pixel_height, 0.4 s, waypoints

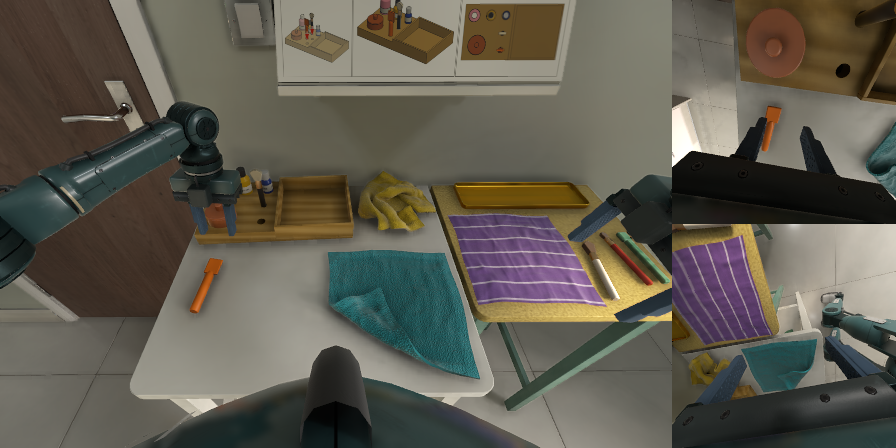R 354 333 238, -17 98 9, 0 9 -100, 110. L -238 445 422, -4 98 -17, 100 3 -5, 47. Base. Head 0 46. Camera 539, 0 72 70, 100 0 0

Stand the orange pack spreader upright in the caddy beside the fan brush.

L203237091459502500500 E500500
